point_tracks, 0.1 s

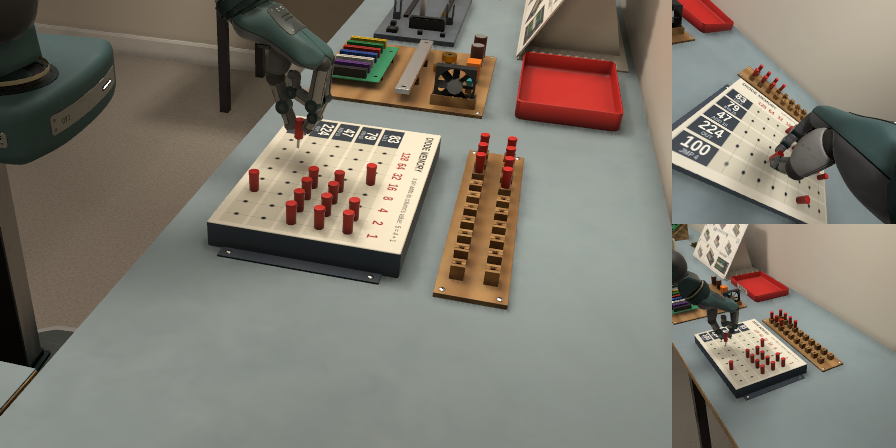R -43 -120 919, -4 86 51, 92 23 -32, 0, tips 15 37 124, 17 57 125, 7 45 62. Camera 447, 4 -86 -51
0: (299.8, 17.4, 0.859)
1: (290.6, 118.2, 0.923)
2: (306.1, 121.5, 0.916)
3: (0.015, 0.037, 0.124)
4: (0.017, 0.057, 0.125)
5: (0.007, 0.045, 0.062)

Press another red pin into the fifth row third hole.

0: (281.2, 22.8, 0.863)
1: (273.0, 122.6, 0.927)
2: (288.2, 126.0, 0.920)
3: (0.017, 0.051, 0.118)
4: (0.019, 0.042, 0.120)
